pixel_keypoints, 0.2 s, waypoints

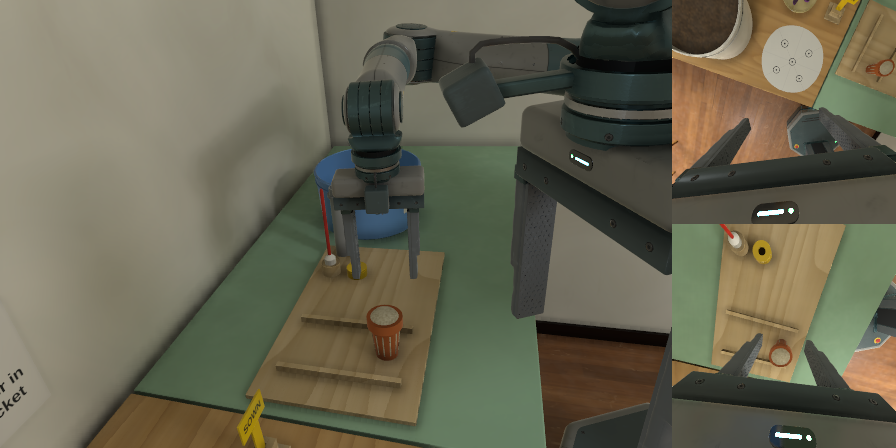R 77 71 771, 11 87 48, 98 -2 -19, 78. L 170 94 334, 11 87 47, -20 -45 87, 128. Base. Camera 574, -10 -87 -47

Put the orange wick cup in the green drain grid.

R541499452515601455579601454 L773470500687609500830839500 B500500500
